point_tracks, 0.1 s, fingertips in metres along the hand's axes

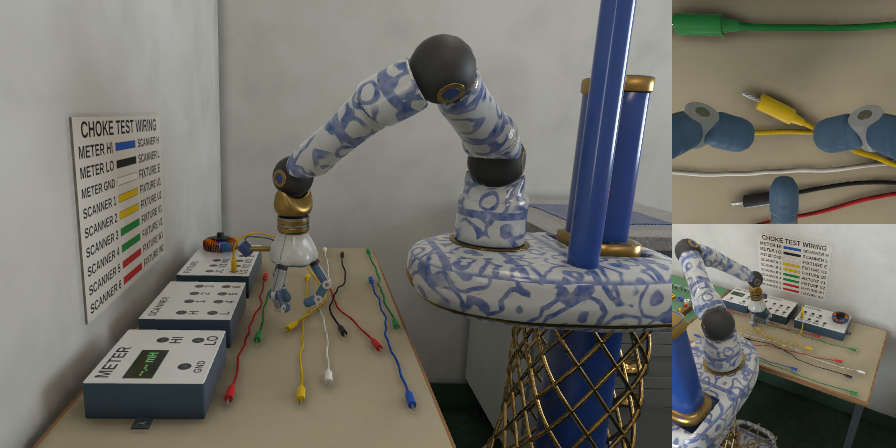R -82 158 981, -2 97 23, 44 -20 87, 38, tips 0 -27 133, 23 14 133, -24 14 133. Base. Camera 1210, 3 -98 -21
0: (292.3, 245.1, 0.953)
1: (284.4, 310.3, 0.955)
2: (299.9, 300.0, 1.006)
3 thumb: (0.000, -0.027, 0.133)
4 index: (0.023, 0.014, 0.133)
5 middle: (-0.024, 0.014, 0.133)
base: (0.000, 0.000, 0.000)

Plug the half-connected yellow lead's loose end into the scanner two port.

0: (292.0, 247.0, 0.952)
1: (284.1, 312.2, 0.955)
2: (299.6, 301.8, 1.006)
5 middle: (-0.023, 0.014, 0.132)
